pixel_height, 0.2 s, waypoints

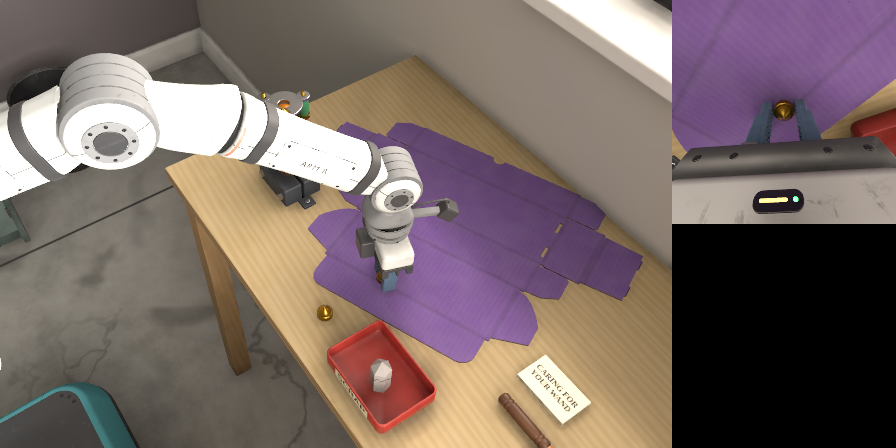R 70 911 624, 1 100 0, 24 0 -97, 28. Camera 926, -1 78 62, 100 1 0

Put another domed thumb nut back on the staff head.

R384273015500500500489
